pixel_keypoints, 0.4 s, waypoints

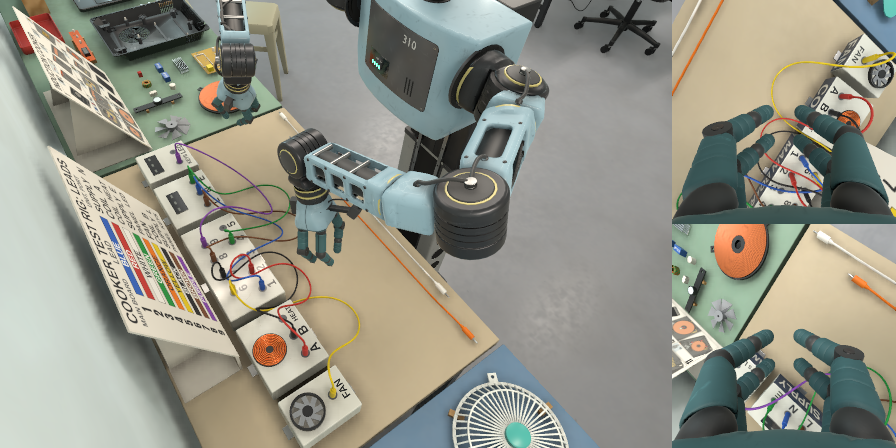R -251 -281 1130, -22 25 94, 90 43 10, 20, tips 19 -18 131, 19 18 131, -19 19 131, -19 -18 131. L -22 55 884, 14 79 60, -39 60 -70, 21, tips 19 18 131, 19 -19 131, -19 -18 131, -19 19 131. Base. Camera 912, 4 -60 -80

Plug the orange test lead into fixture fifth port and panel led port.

R440326533425335527437338533i500500500m500501500r500500500 L534500524551587491560571483t500499500i500500500m500500500r500500500 B500500500
